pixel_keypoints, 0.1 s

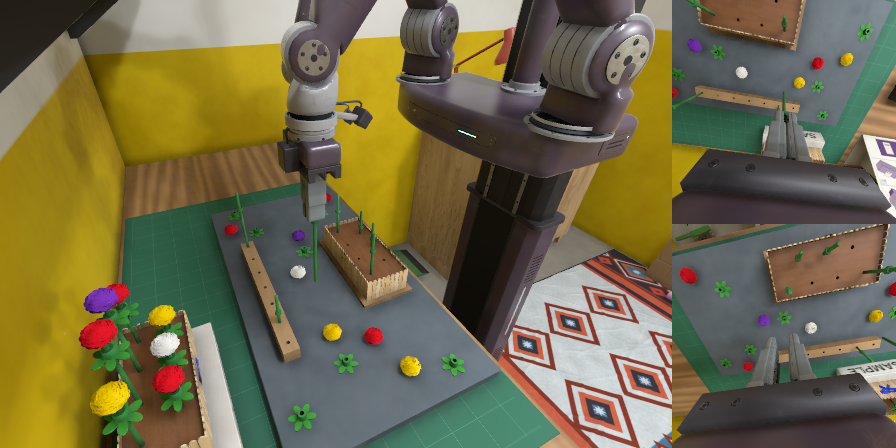R -59 -96 754, 0 83 56, 42 51 -75, 18. L -35 -22 545, -1 83 56, 42 51 -75, 5. Base. Camera 564, 0 -82 -57

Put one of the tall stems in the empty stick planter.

R443347488445424489450436489 L496344570499454567494445559 B500500500
